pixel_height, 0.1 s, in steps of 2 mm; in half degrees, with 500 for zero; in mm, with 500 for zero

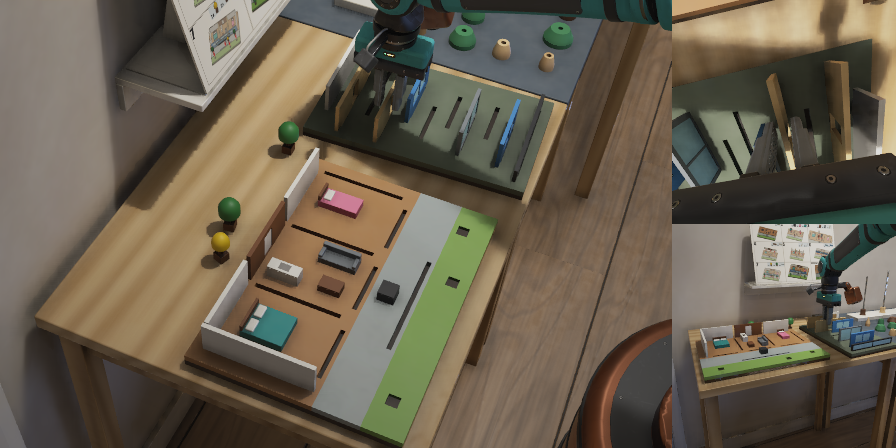R 131 1008 1144, 0 100 0, -94 0 35, 18. Camera 1830, 4 75 66, 100 -5 0

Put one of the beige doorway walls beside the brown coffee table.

R387099410500500500482
